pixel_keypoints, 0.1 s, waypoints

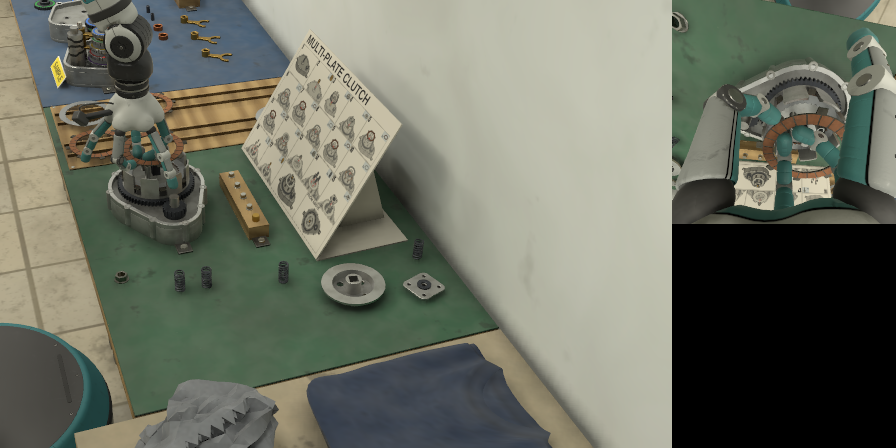R -369 -114 1734, -6 81 58, 40 -51 76, 21, tips 0 -19 133, 94 -30 143, 10 15 133, -10 15 133, -94 -30 142. Base. Camera 1859, 6 -81 -58

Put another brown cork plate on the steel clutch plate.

R299338506300426510308416503t500504497i500500500m499497498r501497498l500500500 B500500500
